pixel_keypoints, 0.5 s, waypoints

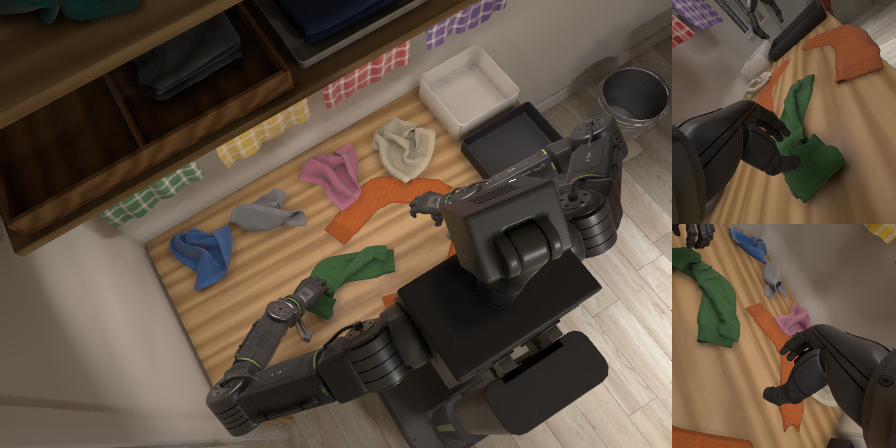R 241 -14 1421, 9 36 93, -87 -42 25, 50, tips 13 8 105, 18 71 105, 3 71 105, -10 71 102, -23 72 91. L -46 202 1451, 17 26 95, -57 81 -11, 29, tips 13 -19 105, 17 -60 106, 3 -61 105, -10 -61 102, -23 -63 92. Base. Camera 2288, -10 -36 -93

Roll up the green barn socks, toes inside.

R592464500600498501578483500t500500500i500500500m500500500r500500500l500501500 L468629529474642529484616526t500501500i500500500m500500500r500500500l500500500 B500500500
